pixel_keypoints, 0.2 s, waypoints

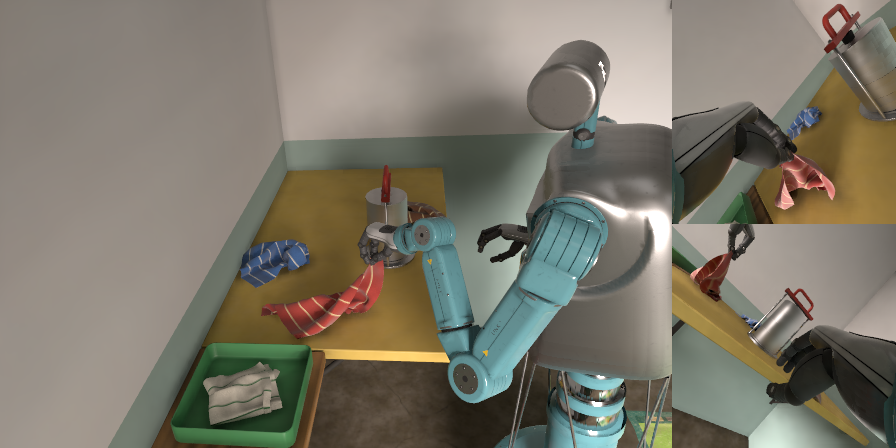R 416 80 1521, -57 59 57, -76 -65 -9, 29, tips 15 25 124, 21 69 125, 4 69 125. L 85 80 1296, -24 67 70, 70 62 -35, 0, tips 11 -42 124, 21 -47 125, 4 -50 125. Base. Camera 865, -8 -87 -48

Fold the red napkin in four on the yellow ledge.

R683504500658552500642532500t500500500i500500500m500500500 L551498500539555499531543501t506484494i499509495m501505497 B500500500
